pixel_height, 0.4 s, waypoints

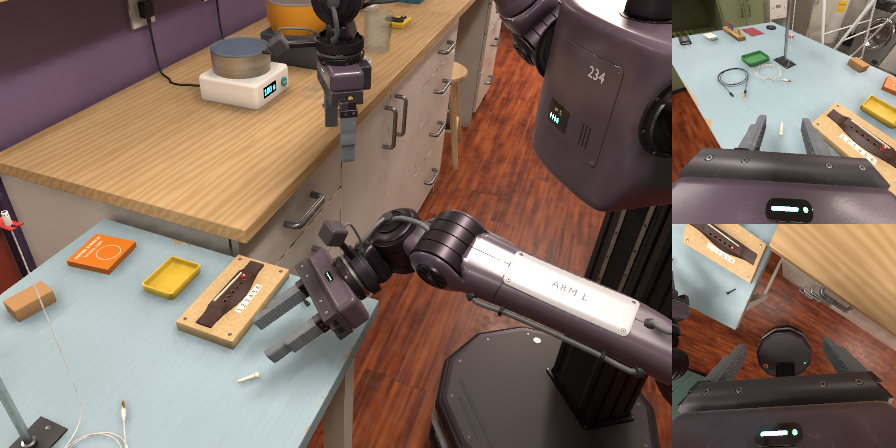R 5 392 789, 0 100 0, -20 0 98, 110. L -83 530 499, -81 49 -32, -37 0 93, 50. Camera 600, 0 58 81, 100 0 0

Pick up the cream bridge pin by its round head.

R338134208500500500500 L264341058500500500466
